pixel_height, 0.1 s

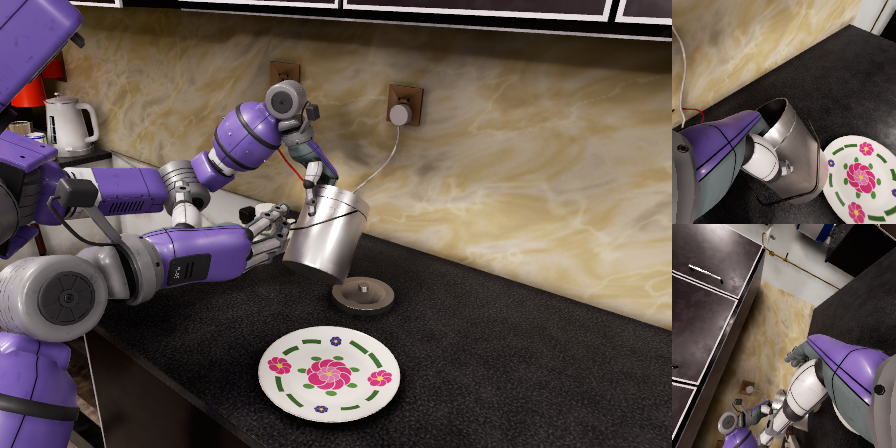R -111 208 531, 3 -13 99, 97 25 1, 96, tips 15 -12 123, 21 106 124, 4 106 125, -13 107 122. L -25 366 904, -11 86 -50, -71 -43 -56, 0, tips 16 -41 123, 20 -53 126, 5 -53 125, -12 -56 121. Camera 599, 2 40 92, 100 -5 0

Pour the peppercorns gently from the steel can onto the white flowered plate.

R230201391 L317215239484493509500t505471485i500521490m500508496r499502499
